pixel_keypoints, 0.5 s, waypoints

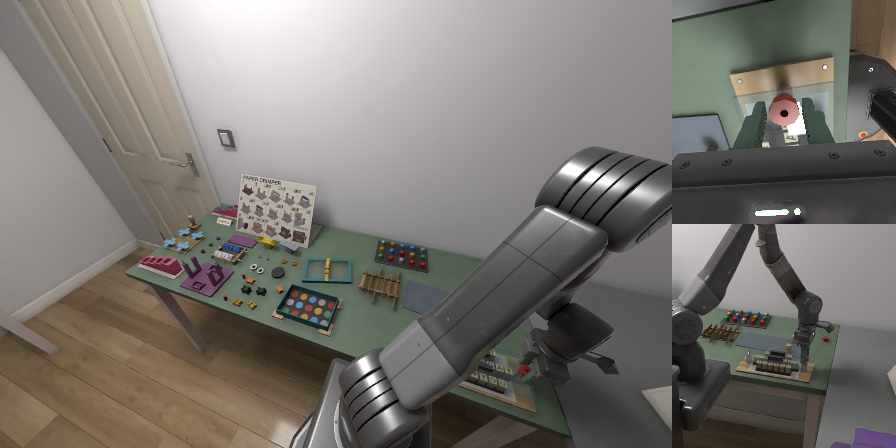R 513 397 604, 0 80 60, -40 55 -73, 38. Base. Camera 751, 0 -80 -60

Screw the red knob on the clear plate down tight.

R713687500683700503693735497 B500500500
